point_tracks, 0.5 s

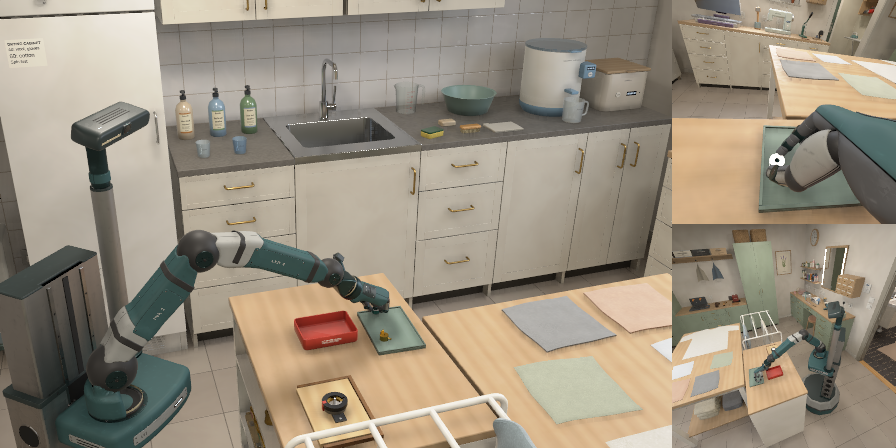R 112 236 2029, 8 55 83, 99 8 -15, 7, tips 15 31 124, 15 61 126, 6 44 70. Base. Camera 1104, 0 -91 -42
0: (373.6, 287.1, 1.929)
1: (370.3, 307.2, 2.031)
2: (379.8, 308.2, 2.027)
3: (0.015, 0.031, 0.124)
4: (0.015, 0.061, 0.126)
5: (0.006, 0.044, 0.070)
base: (0.000, 0.000, 0.000)

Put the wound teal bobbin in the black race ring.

0: (366.2, 285.8, 1.859)
1: (366.2, 306.8, 1.960)
2: (373.5, 307.8, 1.956)
3: (0.016, 0.038, 0.123)
4: (0.016, 0.055, 0.123)
5: (0.006, 0.044, 0.066)
